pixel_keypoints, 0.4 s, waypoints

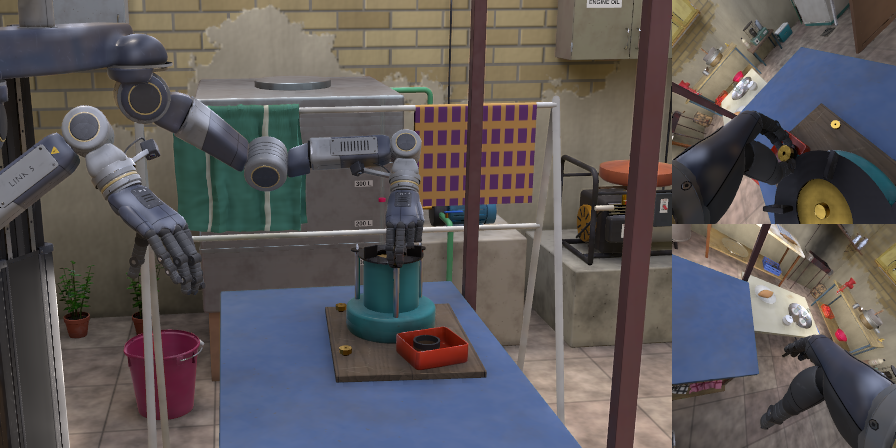R -251 77 1289, 0 97 26, 88 12 -46, 96, tips 15 -12 123, 21 106 124, 4 106 125, -13 107 122, -28 104 102. L 124 69 1820, 1 97 26, 9 -26 96, 18, tips 16 -31 124, 24 -63 124, 6 -64 125, -10 -41 57, -21 -41 52. Base. Camera 735, -1 -97 -26

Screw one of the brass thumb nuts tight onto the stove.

R325458500 L559464499560545501557553498t500504500i500496500m500496500r501501501l501501500 B500500500
